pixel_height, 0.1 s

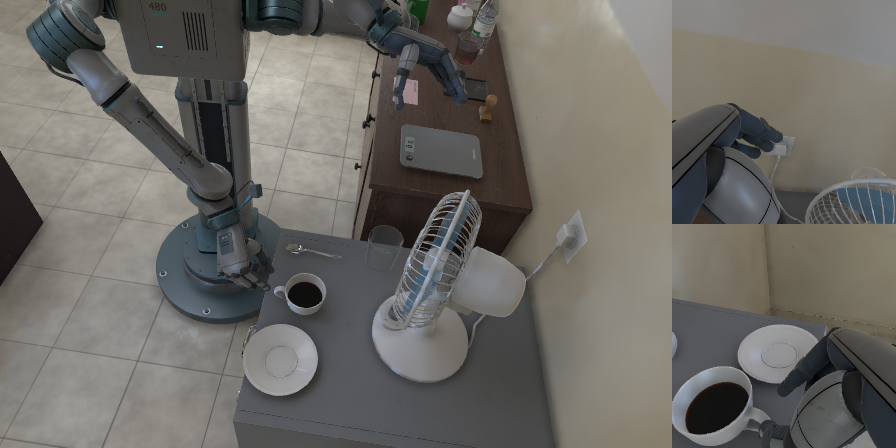R -56 833 520, 62 79 -3, -9 3 -100, 11, tips 15 27 122, 15 68 123, 7 36 87, -9 31 78, -18 32 70. L 218 474 678, 19 64 -75, -98 12 -15, 93, tips 15 10 122, 21 -103 119, 4 -105 123, -13 -106 119, -28 -102 98. Camera 922, 8 77 63, 99 -11 0

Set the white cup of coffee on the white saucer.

R268279084500500500499t500500500i500499500m500500500r500500500l501500500 L431098448
